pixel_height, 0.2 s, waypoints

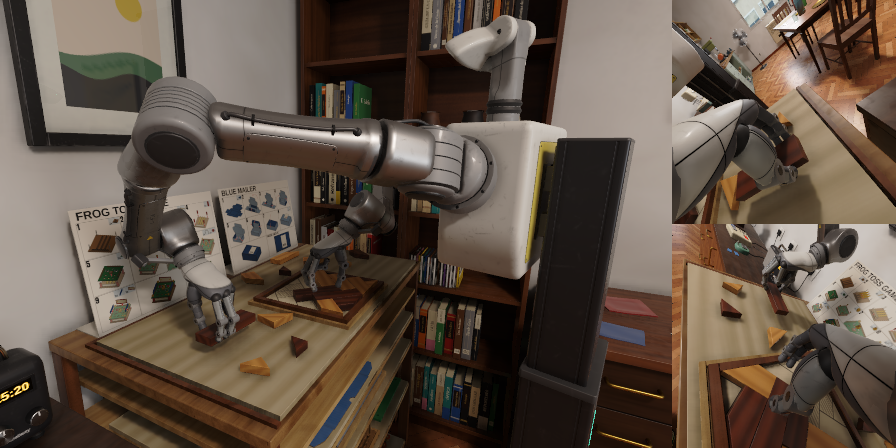R -22 362 891, -4 100 -1, -94 -4 -33, 54, tips 13 15 134, 26 86 135, 7 85 135, -11 44 71. L -253 379 674, 3 100 -1, -89 3 45, 39, tips 14 -23 134, 26 -78 135, 7 -78 136, -11 -44 63. Base. Camera 449, 0 22 98, 100 -1 0

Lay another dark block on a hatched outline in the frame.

R327276089500492500499t500501500i500501500m500500500r500500500 L224315082500512500485t502476494i499511498m499513496r500500498 B500500500
